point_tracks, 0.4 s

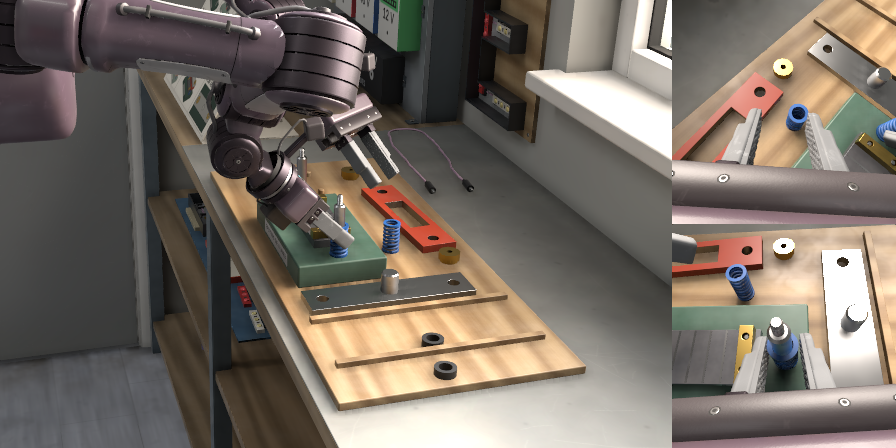R 3 13 1479, 64 54 54, 38 40 -84, 28. L 66 -74 1579, 56 82 -8, -57 32 -76, 40. Base. Camera 698, 3 -91 -41
0: (279.5, 183.8, 1.413)
1: (330.9, 225.4, 1.499)
2: (343.9, 239.5, 1.459)
10: (334.4, 107.2, 1.588)
11: (368.8, 179.1, 1.556)
12: (390.5, 167.6, 1.602)
base: (0.000, 0.000, 0.000)

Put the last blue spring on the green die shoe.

0: (279.4, 179.1, 1.411)
1: (329.2, 219.4, 1.501)
2: (345.5, 236.7, 1.451)
10: (335.7, 109.9, 1.585)
11: (370.2, 181.9, 1.554)
12: (392.0, 170.4, 1.599)
